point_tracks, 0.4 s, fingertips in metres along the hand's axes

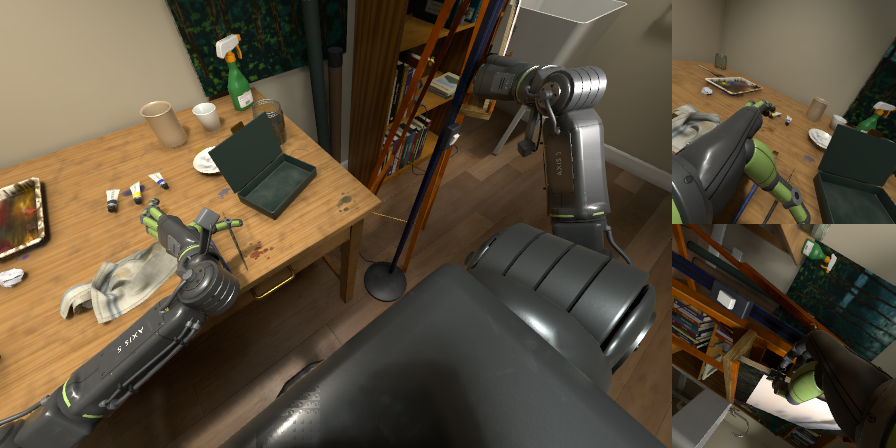R 361 -325 591, 46 -53 71, -89 -26 38, 10, tips 15 29 124, 15 65 125, 6 43 74, -10 40 66, -22 39 59. L -284 -26 541, 0 -44 90, 97 22 10, 96, tips 15 36 106, 21 -130 107, 4 -131 108, -13 -131 104, -30 -124 85. Camera 542, 0 -59 -81
0: (491.1, 89.7, 0.506)
1: (500.2, 81.4, 0.585)
2: (485.4, 80.7, 0.597)
3 thumb: (0.015, 0.029, 0.124)
4 index: (0.015, 0.065, 0.125)
5 middle: (0.006, 0.043, 0.074)
6 ring: (-0.010, 0.040, 0.066)
7 little: (-0.022, 0.039, 0.059)
10: (165.7, 238.7, 0.433)
11: (227.7, 216.6, 0.547)
12: (171.1, 204.1, 0.535)
13 thumb: (0.015, 0.036, 0.106)
14 index: (0.021, -0.130, 0.107)
15 middle: (0.004, -0.131, 0.108)
16 ring: (-0.013, -0.131, 0.104)
17 little: (-0.030, -0.124, 0.085)

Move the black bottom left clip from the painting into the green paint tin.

0: (491.2, 89.8, 0.506)
1: (497.7, 81.3, 0.587)
2: (487.9, 80.9, 0.595)
3 thumb: (0.020, 0.068, 0.106)
4 index: (0.023, 0.026, 0.106)
5 middle: (0.006, 0.043, 0.071)
6 ring: (-0.010, 0.040, 0.063)
7 little: (-0.021, 0.040, 0.056)
10: (165.6, 238.7, 0.433)
11: (227.6, 216.6, 0.547)
12: (171.0, 204.1, 0.535)
13 thumb: (0.014, 0.037, 0.106)
15 middle: (0.004, -0.131, 0.107)
17 little: (-0.030, -0.125, 0.084)
